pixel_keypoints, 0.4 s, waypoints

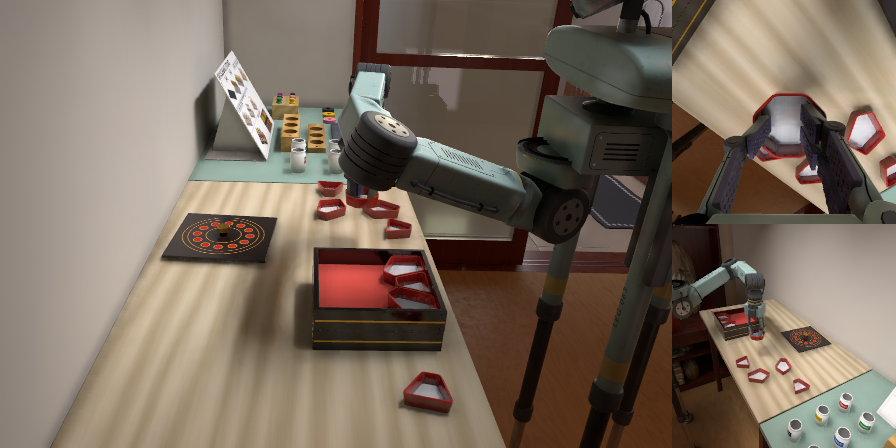R 62 -70 1305, -5 90 44, -73 -33 60, 41. Base. Camera 621, 4 -90 -43

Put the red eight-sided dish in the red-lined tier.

R534400417542490416517475422 B500500500
